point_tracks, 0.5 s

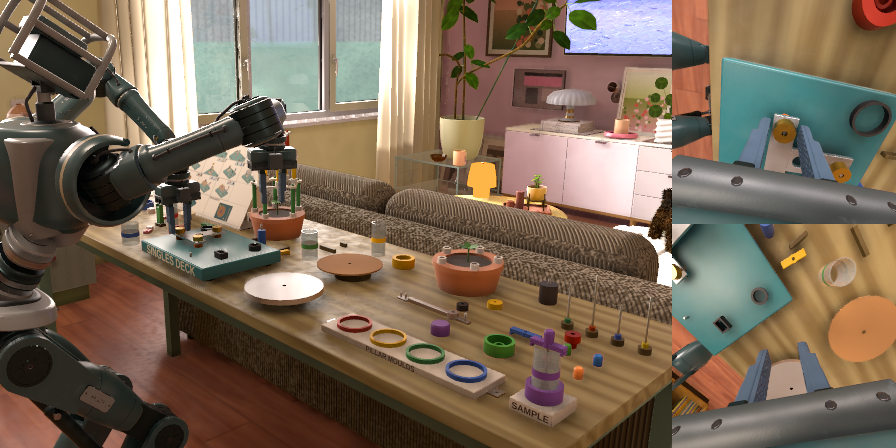R -154 -63 1659, -1 97 26, 95 -8 32, 33. L -418 9 1829, 0 96 26, 77 -17 62, 34. Base. Camera 562, 0 -96 -26
0: (270.8, 147.7, 1.627)
1: (260.9, 197.6, 1.650)
2: (282.3, 196.1, 1.667)
10: (176.2, 182.5, 1.798)
11: (187.8, 224.7, 1.846)
12: (169.5, 228.1, 1.813)
base: (0.000, 0.000, 0.000)

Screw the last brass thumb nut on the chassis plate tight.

0: (270.8, 147.7, 1.627)
1: (260.9, 197.6, 1.650)
2: (282.3, 196.2, 1.667)
10: (176.3, 182.7, 1.799)
11: (186.5, 227.0, 1.827)
12: (171.4, 226.2, 1.833)
